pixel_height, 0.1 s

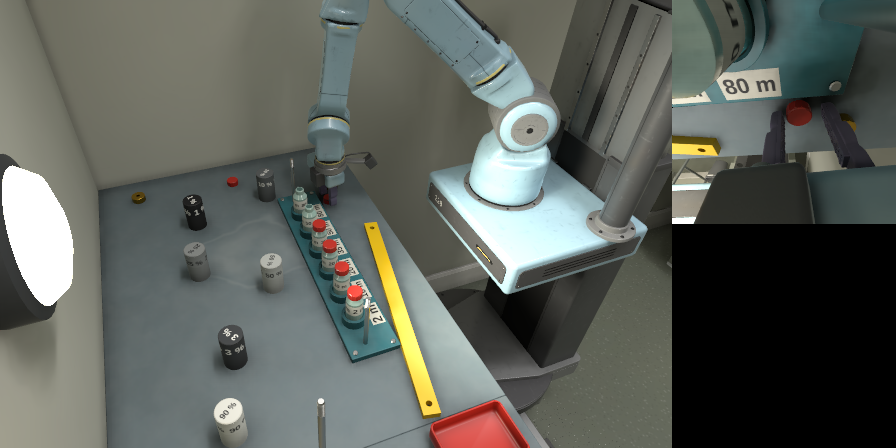R -8 718 916, 3 100 2, -48 -1 88, 38. Camera 736, 0 65 76, 100 0 0

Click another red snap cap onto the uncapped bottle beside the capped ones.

R330199016500500500500
